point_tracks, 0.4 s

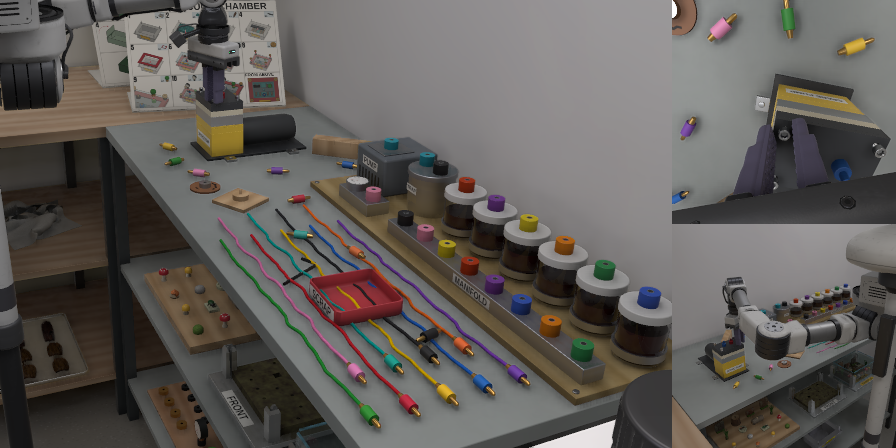R -263 -276 1882, -5 91 41, -78 -29 56, 16. Base. Camera 680, 5 -91 -41
0: (212.1, 39.6, 1.832)
1: (218.8, 96.9, 1.871)
2: (206.9, 93.4, 1.892)
base: (0.000, 0.000, 0.000)

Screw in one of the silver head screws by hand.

0: (212.1, 39.5, 1.832)
1: (221.2, 94.9, 1.886)
2: (204.2, 95.2, 1.878)
